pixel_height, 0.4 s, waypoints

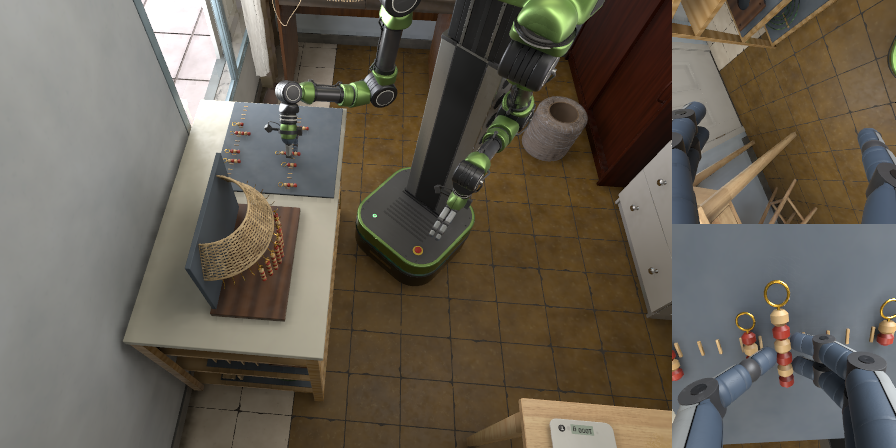R -159 1294 1060, 0 100 0, 8 0 100, 11, tips 0 -14 144, 12 13 146, -12 13 146. L 362 1318 759, -32 85 -42, 51 53 68, 126, tips 0 75 145, 12 -74 147, -12 -74 146. Base. Camera 1340, 0 86 51, 100 0 0

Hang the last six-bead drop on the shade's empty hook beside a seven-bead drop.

R290152055497497507489t500502499i500498499m500498499 L442226022500500500500 B500500500
